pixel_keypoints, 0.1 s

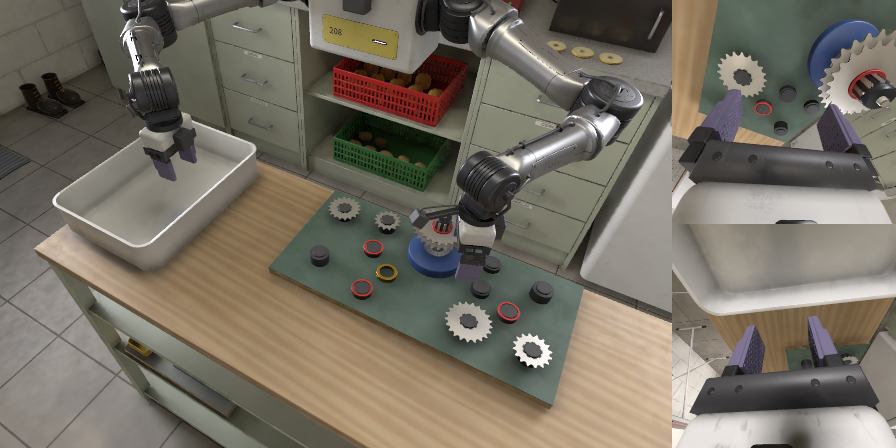R -331 -124 981, 0 69 72, 45 -64 62, 55. L 238 52 864, 0 69 73, 13 -72 68, 94. Base. Camera 813, 0 -69 -72

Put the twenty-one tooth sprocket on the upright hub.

R327336500 L646517504630548503632621503 B500500500
